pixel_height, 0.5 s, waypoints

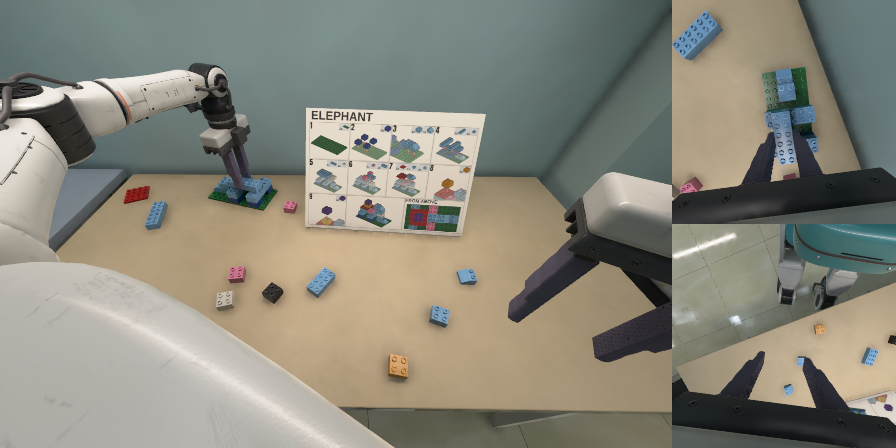R 243 269 102, 0 100 0, -87 0 50, 70. L -269 427 577, 0 100 0, 29 0 96, 30. Base. Head 30 47. Camera 502, 0 73 69, 100 0 0

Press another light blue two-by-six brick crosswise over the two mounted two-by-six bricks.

R560325233500500500500 L242181070499501500470 B500500500
